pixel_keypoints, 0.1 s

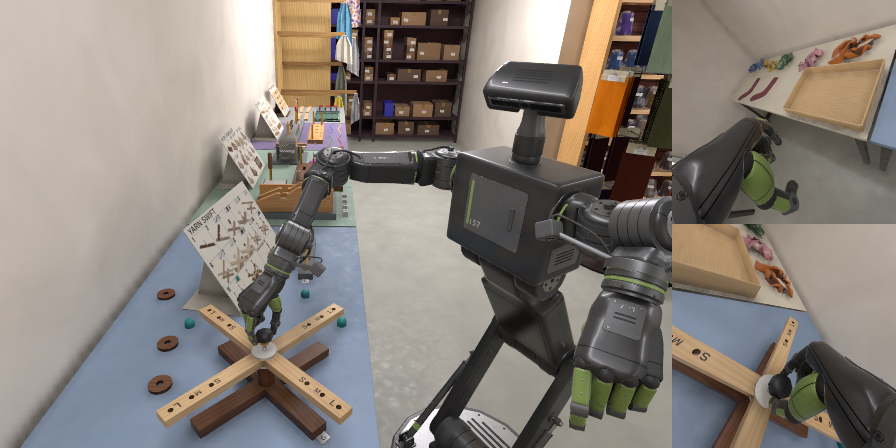R -160 244 944, -1 91 41, -71 28 -64, 20, tips 16 22 124, 16 68 126, 6 45 63, -10 43 56, -22 41 51. L 286 211 506, -2 91 42, 57 -34 75, 38, tips 15 -11 114, 15 -83 115, 6 -43 74, -10 -40 66, -21 -39 59. Base. Camera 772, 1 -91 -42

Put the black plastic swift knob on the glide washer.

R423596501431661496422668506t501518496i502482495m500499501r500500500l500500500 L770643500744742503737793496t500500500i500500500m500500499r500501500l500500500
